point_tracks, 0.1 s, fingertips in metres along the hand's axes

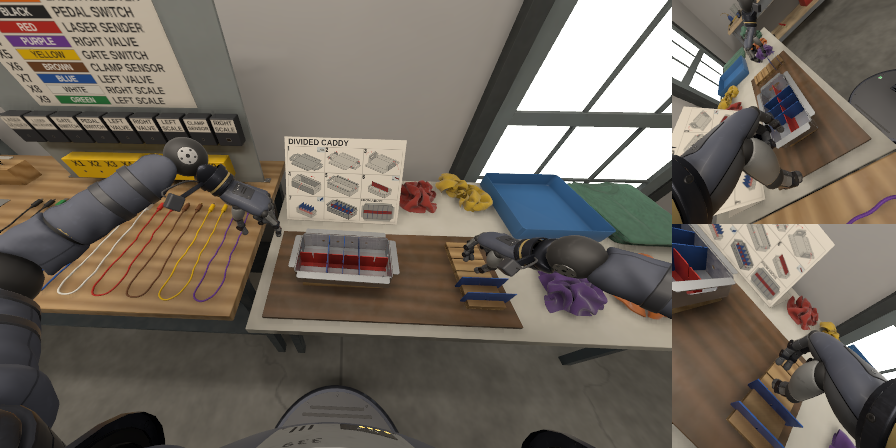R 367 104 596, -1 63 77, -25 -75 61, 21, tips 15 29 125, 24 65 125, 7 65 125, -10 40 66, -21 39 59. L -187 19 562, 0 68 74, -100 -5 5, 47, tips 15 -4 124, 15 -89 125, 7 -44 75, -10 -40 66, -21 -39 60. Base. Camera 1393, 0 -68 -74
0: (499.1, 235.3, 0.503)
1: (477.9, 268.7, 0.584)
2: (468.3, 255.5, 0.609)
3 thumb: (0.015, 0.029, 0.125)
4 index: (0.024, 0.065, 0.125)
5 middle: (0.007, 0.065, 0.125)
6 ring: (-0.010, 0.040, 0.066)
7 little: (-0.021, 0.039, 0.059)
10: (246.9, 193.8, 0.474)
11: (247.4, 229.9, 0.564)
12: (273.7, 231.4, 0.561)
13 thumb: (0.015, -0.004, 0.124)
14 index: (0.015, -0.089, 0.125)
15 middle: (0.007, -0.044, 0.075)
16 ring: (-0.010, -0.040, 0.066)
17 little: (-0.021, -0.039, 0.060)
base: (0.000, 0.000, 0.000)

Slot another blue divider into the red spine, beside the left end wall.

0: (516.6, 240.1, 0.502)
1: (492.0, 272.7, 0.583)
2: (484.0, 259.0, 0.608)
4 index: (0.024, 0.064, 0.125)
5 middle: (0.007, 0.064, 0.125)
10: (246.9, 193.7, 0.474)
11: (247.4, 229.9, 0.564)
12: (273.7, 231.4, 0.561)
17 little: (-0.021, -0.039, 0.059)
